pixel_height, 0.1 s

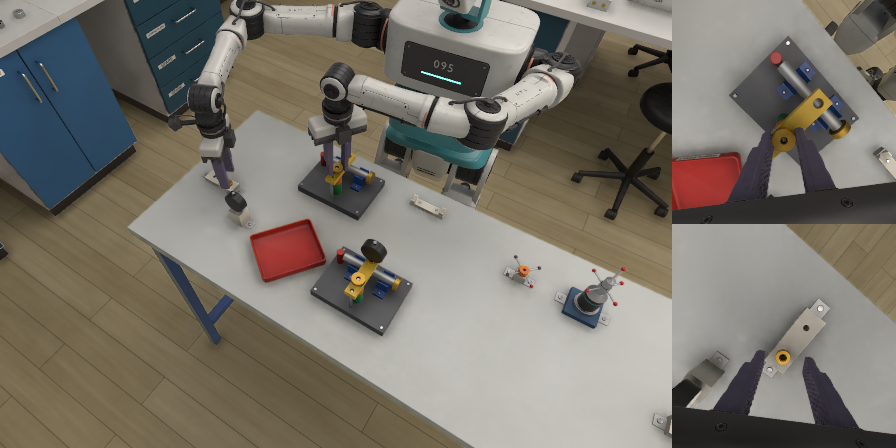R -295 910 805, 0 100 0, 5 0 100, 51. L 4 840 773, 0 100 0, 92 0 39, 30. Base. Camera 959, 0 82 58, 100 0 0

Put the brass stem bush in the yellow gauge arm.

R226178038 L336166119500501500513 B500500500
